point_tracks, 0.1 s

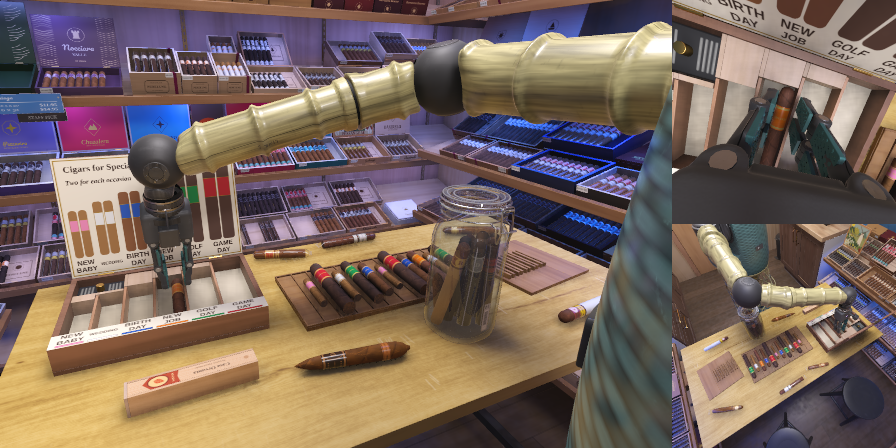R -307 90 786, -10 82 56, 92 -13 37, 27. Base. Camera 1189, 1 -93 -36
0: (166.1, 218.2, 0.719)
1: (160.7, 272.7, 0.777)
2: (187.0, 268.3, 0.794)
base: (0.000, 0.000, 0.000)

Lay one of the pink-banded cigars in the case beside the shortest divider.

0: (165.9, 213.0, 0.715)
1: (160.5, 268.1, 0.774)
2: (186.8, 263.9, 0.791)
